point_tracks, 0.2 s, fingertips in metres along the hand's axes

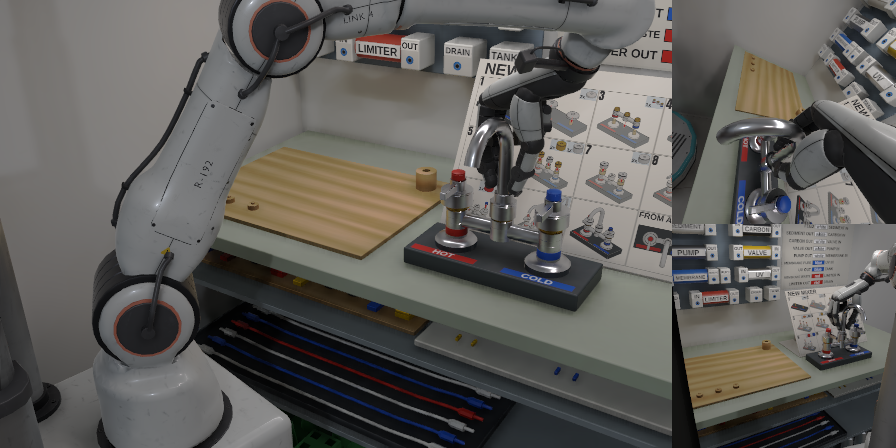R 248 -67 1112, -1 91 42, -45 -37 81, 15, tips 21 46 176, 34 84 178, 9 82 176, -14 61 80, -31 60 72. Base. Camera 587, -4 -90 -43
0: (513.8, 96.2, 1.062)
1: (513.0, 180.7, 1.097)
2: (497.6, 172.8, 1.126)
3 thumb: (0.021, 0.046, 0.176)
4 index: (0.034, 0.084, 0.178)
5 middle: (0.009, 0.082, 0.176)
6 ring: (-0.014, 0.061, 0.080)
7 little: (-0.031, 0.060, 0.072)
base: (0.000, 0.000, 0.000)

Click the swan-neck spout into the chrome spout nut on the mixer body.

0: (513.7, 82.8, 1.052)
1: (518.9, 171.2, 1.078)
2: (492.6, 158.3, 1.127)
3 thumb: (0.021, 0.033, 0.177)
4 index: (0.033, 0.101, 0.178)
5 middle: (0.009, 0.100, 0.177)
6 ring: (-0.014, 0.059, 0.084)
7 little: (-0.030, 0.056, 0.078)
